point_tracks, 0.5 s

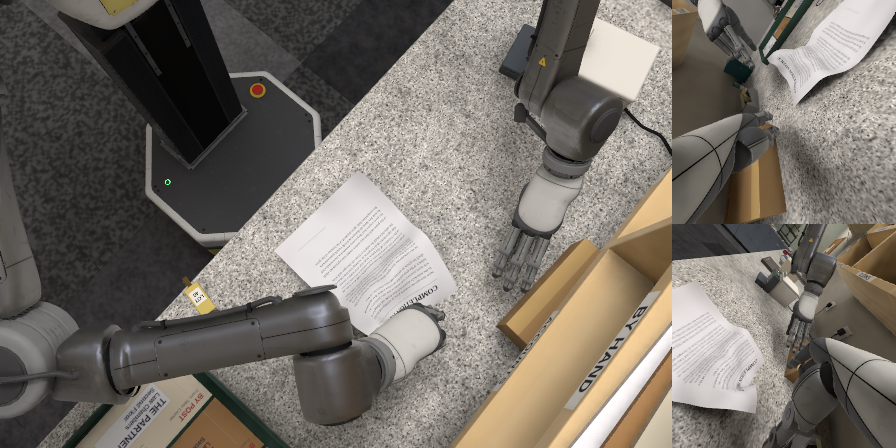R 104 171 803, 16 37 92, 79 -61 11, 72, tips 9 -8 133, 16 112 134, 6 47 85, -11 43 77. L 328 1 913, 32 30 90, 50 -86 11, 40, tips 30 -104 101, 29 -155 105, 5 -166 110, -19 -156 105. Camera 953, -1 -23 -97
0: (403.1, 323.9, 0.694)
1: (382.1, 360.6, 0.798)
2: (431.0, 320.7, 0.809)
3: (0.009, -0.008, 0.133)
4: (0.016, 0.112, 0.134)
5: (0.006, 0.047, 0.085)
6: (-0.011, 0.043, 0.077)
10: (533.3, 199.3, 0.805)
11: (541.4, 208.4, 0.916)
12: (524.9, 239.4, 0.910)
13: (0.030, -0.104, 0.101)
14: (0.029, -0.155, 0.105)
15: (0.005, -0.166, 0.110)
16: (-0.019, -0.156, 0.105)

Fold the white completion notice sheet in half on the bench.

0: (412.9, 308.0, 0.698)
1: (391.2, 339.3, 0.806)
2: (434.1, 312.0, 0.812)
3: (0.011, 0.004, 0.134)
4: (0.016, 0.100, 0.135)
5: (0.007, 0.047, 0.081)
6: (-0.011, 0.043, 0.072)
10: (538.1, 191.7, 0.808)
11: (545.6, 201.7, 0.919)
12: (529.2, 232.6, 0.912)
13: (0.030, -0.104, 0.102)
16: (-0.019, -0.157, 0.105)
